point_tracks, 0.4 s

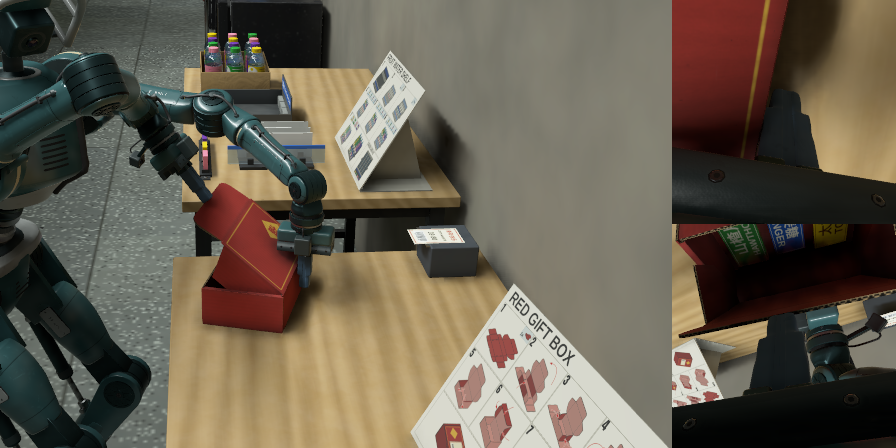R -260 -57 1764, 58 78 24, 17 -39 90, 0. L -65 117 1851, -4 92 40, 99 10 -13, 0. Base. Camera 1682, 4 -91 -41
0: (166.0, 145.3, 1.735)
1: (202.2, 195.9, 1.755)
2: (205.2, 192.2, 1.773)
10: (305.4, 226.6, 1.803)
11: (308.4, 280.1, 1.849)
12: (298.9, 279.0, 1.852)
base: (0.000, 0.000, 0.000)

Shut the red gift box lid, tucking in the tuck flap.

0: (164.1, 164.2, 1.753)
1: (199.9, 214.0, 1.772)
2: (202.9, 210.2, 1.790)
10: (305.2, 227.4, 1.804)
11: (308.3, 280.8, 1.850)
12: (298.9, 279.7, 1.853)
